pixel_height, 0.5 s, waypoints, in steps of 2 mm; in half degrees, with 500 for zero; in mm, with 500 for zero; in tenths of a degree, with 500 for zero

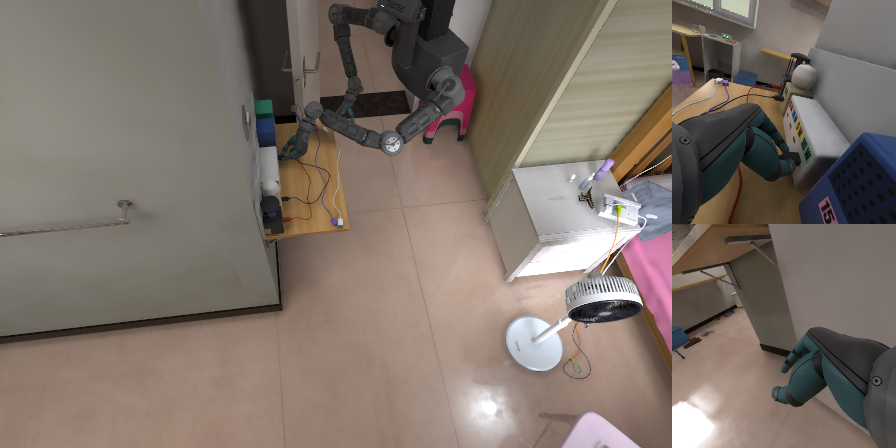R 89 1811 1623, 32 67 -67, -91 0 -42, 14, tips 15 27 124, 15 68 126, 6 43 74, -10 40 66. L -195 1507 1189, -73 64 -23, -29 1 96, 6, tips 16 -31 124, 16 -59 125, 7 -44 63, -10 -43 56. Base. Camera 2357, 1 87 50, 100 -1 0

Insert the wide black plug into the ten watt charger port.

R347126273500500500501t500499500i499500500m500500500r500500500 L284154427500500500506t500504500i499496500m500500500r500500500 B500500500
